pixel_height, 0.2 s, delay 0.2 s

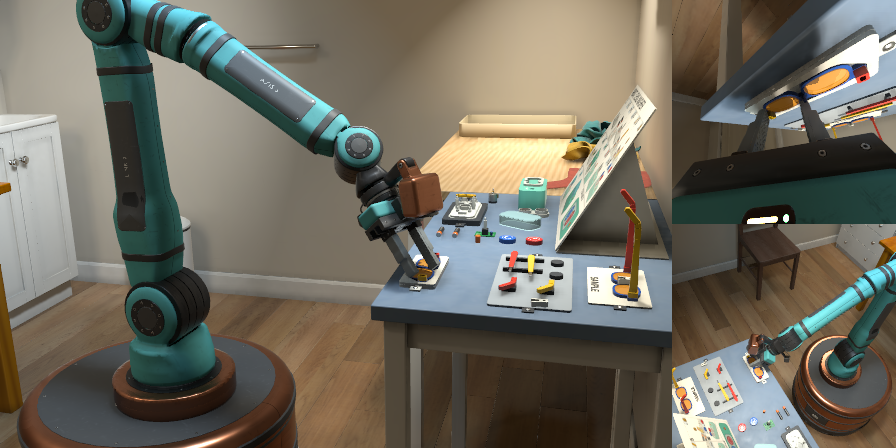R 130 406 1181, 45 76 -48, 73 0 68, 45. Camera 432, -1 27 96, 100 3 0

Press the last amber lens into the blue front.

R421260033500500500514
